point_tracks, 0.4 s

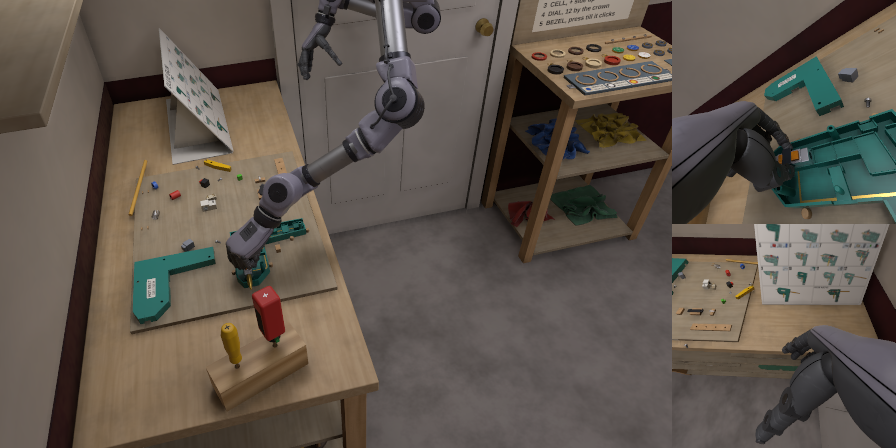R -44 -493 1705, 35 91 21, -91 28 31, 96, tips 15 -12 123, 26 105 124, 5 106 125, -16 106 122, -40 102 103. L -217 99 1290, -1 74 67, 85 -35 40, 7, tips 11 -30 124, 21 -58 125, 5 -45 63, -12 -43 56, -28 -40 51. Base. Camera 1846, -4 -73 -68
0: (307.3, 30.9, 1.681)
1: (337.6, 61.2, 1.687)
2: (304.9, 74.8, 1.723)
3: (0.015, -0.012, 0.123)
4: (0.026, 0.105, 0.124)
5: (0.005, 0.106, 0.125)
6: (-0.016, 0.106, 0.122)
7: (-0.040, 0.102, 0.103)
10: (239.6, 227.2, 1.209)
11: (250.0, 261.9, 1.295)
12: (239.9, 266.1, 1.284)
13: (0.011, -0.030, 0.124)
14: (0.021, -0.058, 0.125)
15: (0.005, -0.045, 0.063)
16: (-0.012, -0.043, 0.056)
17: (-0.028, -0.040, 0.051)
base: (0.000, 0.000, 0.000)

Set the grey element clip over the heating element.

10: (239.7, 227.2, 1.210)
11: (250.3, 261.8, 1.296)
12: (239.6, 266.2, 1.284)
13: (0.011, -0.029, 0.124)
14: (0.021, -0.059, 0.125)
16: (-0.012, -0.042, 0.056)
